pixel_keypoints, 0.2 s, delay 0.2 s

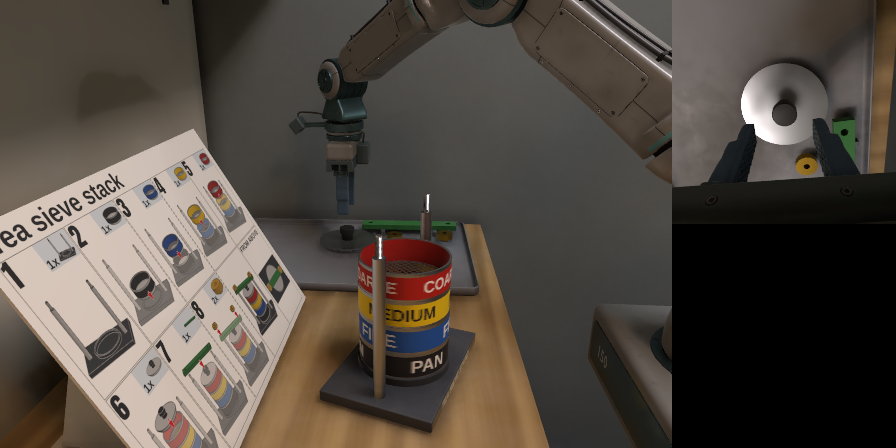R 19 -39 1019, 3 94 34, 19 -34 92, 51. Base. Camera 397, -3 -94 -34

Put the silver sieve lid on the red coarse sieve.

R507385506506488507512470506 B500500500
